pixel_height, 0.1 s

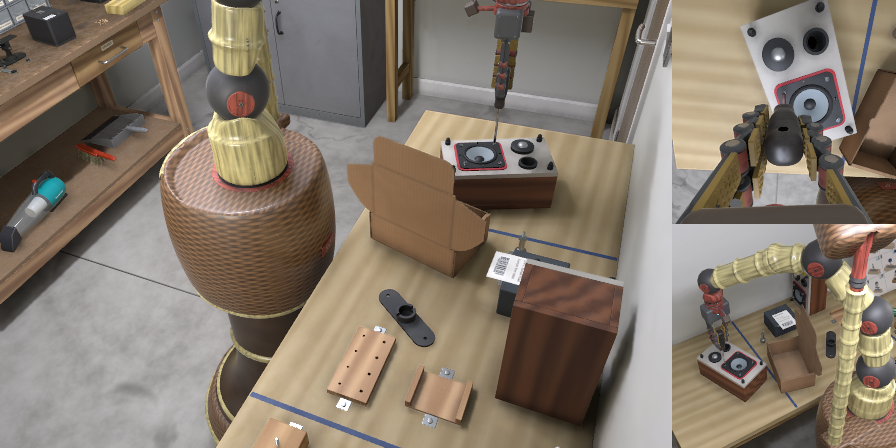R 324 665 1193, 0 100 -1, -31 -1 -95, 29. Base. Camera 935, -5 66 75, 100 7 0

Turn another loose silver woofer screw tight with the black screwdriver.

R500086263500562500492 B500500500
